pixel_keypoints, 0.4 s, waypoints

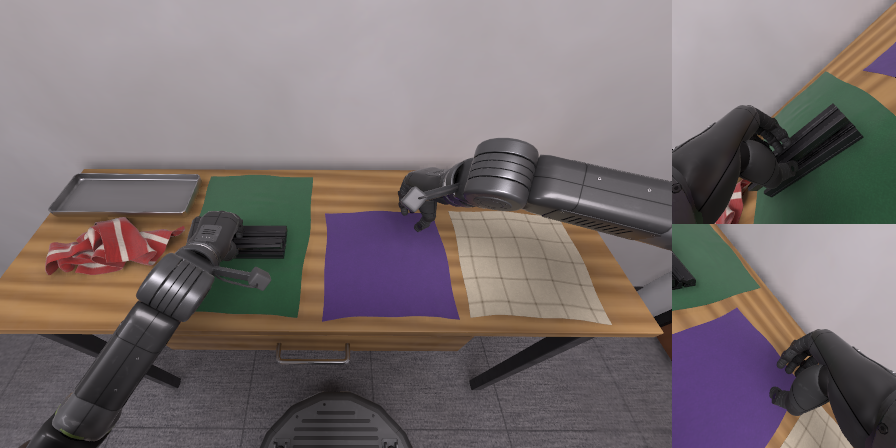R 148 -13 573, -1 61 79, -33 -75 57, 27, tips 15 25 124, 21 68 125, 4 68 125, -13 68 121, -28 71 109. L -206 37 611, -9 27 96, -5 96 -28, 19, tips 15 -29 125, 21 -63 125, 3 -62 125, -13 -59 121, -28 -59 109. Base. Head 0 50. Camera 1377, 0 -61 -79

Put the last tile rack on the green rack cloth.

R591418500581500503571477497t500501500i500499500m500500500r500500500l500500500 L384506512400536514401520507t500483495i500508498m501508497r500500500l500500500 B500500500
